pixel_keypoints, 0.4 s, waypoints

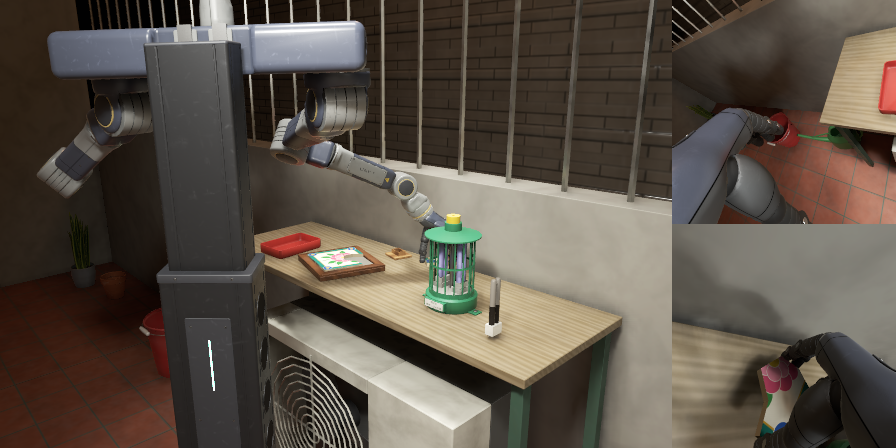R 283 88 1537, 4 96 27, 98 -9 18, 88, tips 15 -3 124, 24 100 126, 6 99 125, -10 42 56, -22 42 51. L -437 -184 1578, 3 96 27, -8 27 -96, 96, tips 15 12 123, 21 -106 124, 4 -106 125, -13 -107 122, -28 -104 102. Base. Camera 568, -3 -96 -27

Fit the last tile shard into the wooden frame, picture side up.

R579479514568547503591536526t500514502i500495501m500490500r500500500l501499501 L339335500336405500350396500 B500500500
